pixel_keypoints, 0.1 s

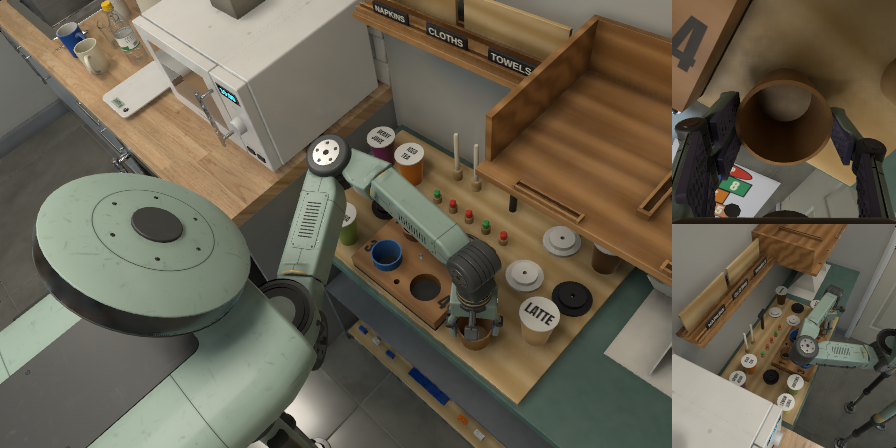R 285 210 1108, 21 57 79, 95 6 -29, 69. Base. Camera 1128, -21 -57 -79

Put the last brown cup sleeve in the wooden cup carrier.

R636610499616647498657653500
